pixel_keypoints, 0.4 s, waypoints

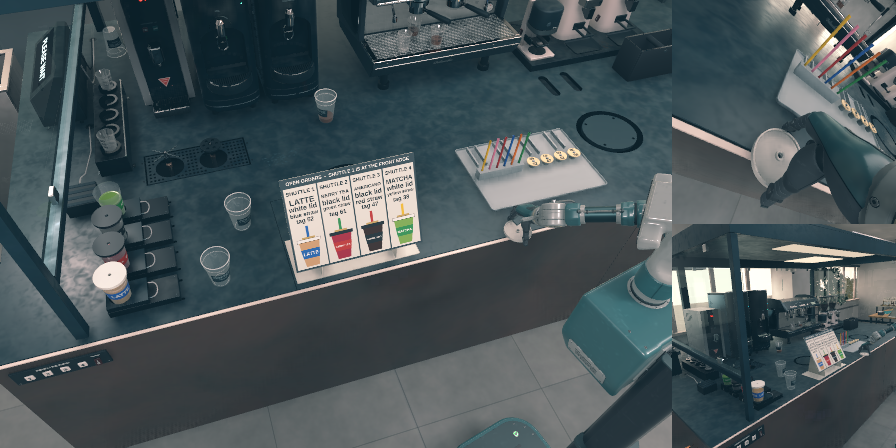R 625 18 1843, 0 63 78, -19 -76 62, 96, tips 15 -13 123, 24 102 126, 7 110 125, -10 41 64, -22 40 58. Base. Camera 1438, 0 -64 -77

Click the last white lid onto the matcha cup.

R691469495688524494674485495t500500500i500505498m500496500r500500502l501500501 B500500500
